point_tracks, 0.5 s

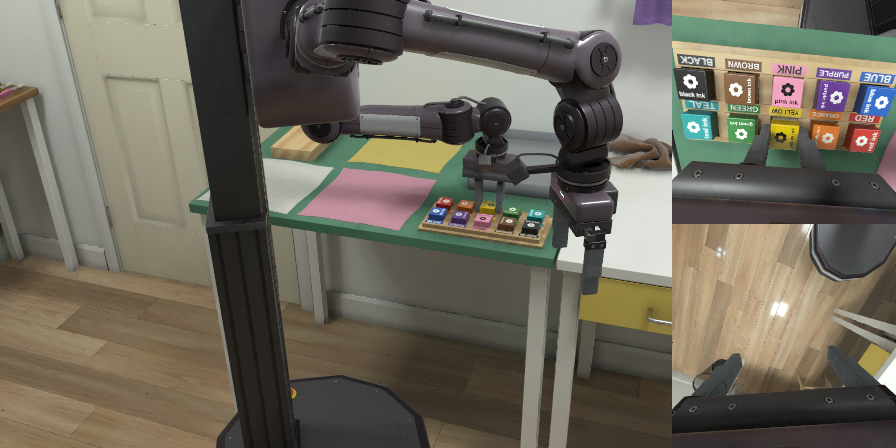R 329 52 1083, 7 87 49, -7 -48 87, 110. L 336 -40 1720, 6 87 49, -91 -15 38, 32. Base. Camera 862, -7 -87 -49
0: (580.5, 182.7, 1.025)
1: (589.9, 286.5, 1.027)
2: (558.1, 236.8, 1.140)
10: (490.1, 154.8, 1.661)
11: (476.4, 203.1, 1.730)
12: (500.0, 206.4, 1.710)
base: (0.000, 0.000, 0.000)

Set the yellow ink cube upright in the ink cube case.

0: (580.4, 182.6, 1.025)
1: (589.8, 286.4, 1.027)
2: (558.0, 236.8, 1.140)
10: (490.0, 156.7, 1.663)
11: (473.1, 204.4, 1.734)
12: (503.4, 208.6, 1.709)
